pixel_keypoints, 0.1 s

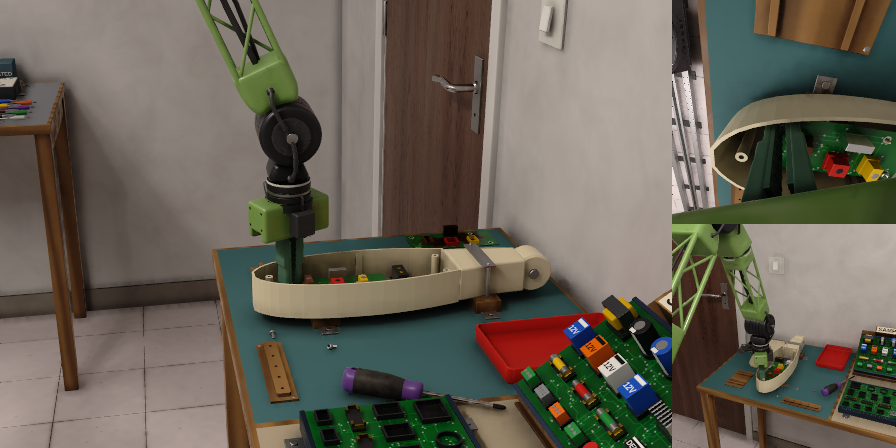R -68 92 1367, 0 93 36, 81 -21 55, 7. Base. Camera 1414, 0 -93 -36

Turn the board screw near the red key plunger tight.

R452479500447593503460590497 B500500500
